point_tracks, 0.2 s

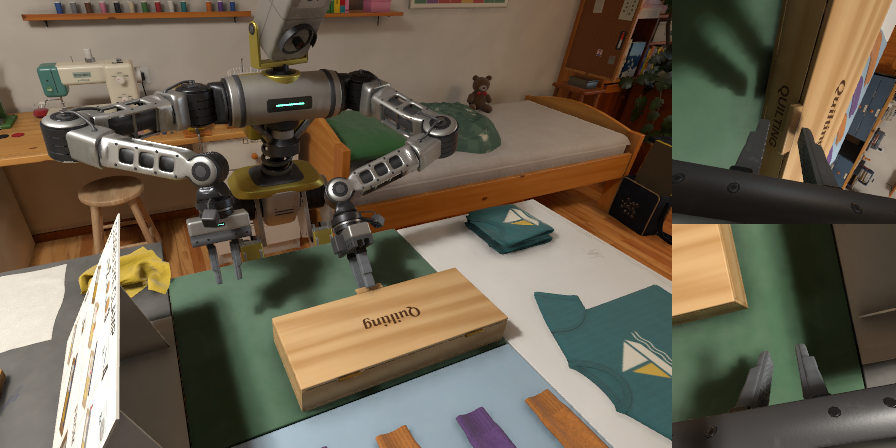R -211 100 823, 12 96 24, -92 20 -35, 27. L 63 127 896, 27 94 -21, 28 -29 -92, 34. Base. Camera 648, 3 -85 -53
0: (216.2, 214.6, 0.795)
1: (239.3, 271.0, 0.831)
2: (215.2, 276.7, 0.815)
10: (348.7, 229.6, 0.921)
11: (368.9, 280.4, 0.872)
12: (360.3, 284.3, 0.921)
base: (0.000, 0.000, 0.000)

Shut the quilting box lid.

0: (216.1, 214.3, 0.794)
1: (239.3, 270.7, 0.831)
2: (215.1, 276.4, 0.814)
10: (348.7, 215.2, 0.923)
11: (368.4, 265.6, 0.875)
12: (359.6, 269.8, 0.925)
